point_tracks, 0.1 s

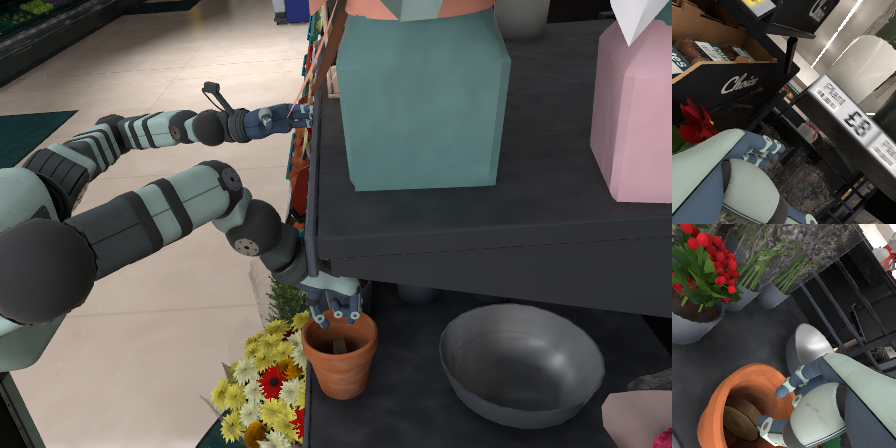R 3 137 832, 7 87 49, 98 -16 14, 14, tips 13 21 104, 13 58 105, 6 37 62, -8 34 55. L -74 -186 1034, 51 26 -82, -84 34 -42, 81, tips 13 10 103, 18 -89 104, 3 -89 105, -11 -90 102. Camera 648, -7 -87 -49
0: (330.7, 247.3, 0.773)
1: (325.1, 320.9, 0.829)
2: (348.4, 316.7, 0.834)
3: (0.013, 0.021, 0.104)
4: (0.013, 0.058, 0.105)
5: (0.006, 0.037, 0.062)
6: (-0.008, 0.034, 0.055)
10: (265.1, 111.1, 1.132)
11: (268.0, 125.6, 1.013)
12: (317.5, 110.9, 1.055)
13: (0.013, 0.010, 0.103)
14: (0.018, -0.089, 0.104)
15: (0.003, -0.089, 0.105)
16: (-0.011, -0.090, 0.102)

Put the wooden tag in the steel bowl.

0: (333.0, 252.5, 0.778)
1: (325.7, 325.6, 0.834)
2: (348.6, 321.8, 0.839)
3: (0.013, 0.024, 0.103)
4: (0.013, 0.054, 0.104)
5: (0.005, 0.037, 0.062)
6: (-0.008, 0.033, 0.055)
10: (265.1, 111.1, 1.132)
11: (268.0, 125.6, 1.012)
12: (317.5, 110.9, 1.055)
